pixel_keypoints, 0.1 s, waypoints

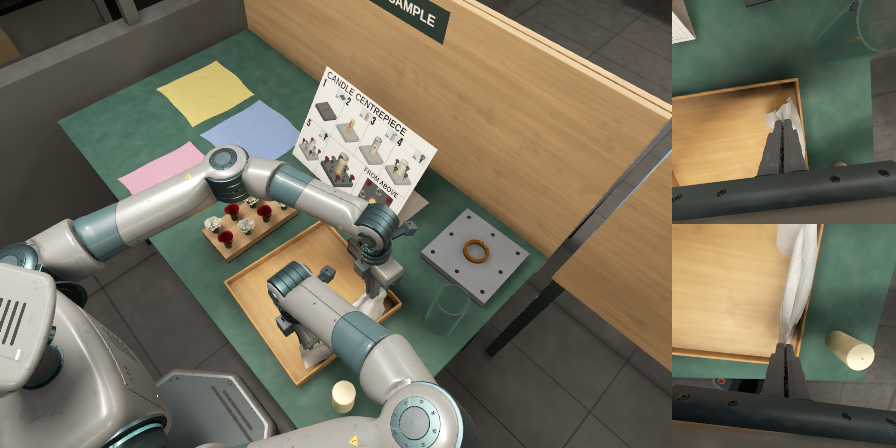R -67 261 977, 4 59 81, 61 63 -48, 2. L 87 159 1044, 4 60 80, 61 62 -49, 2. Base. Camera 1078, 1 -54 -84

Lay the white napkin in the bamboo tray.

R460634516463664512468672515 L531553517535600511527589515 B500500500
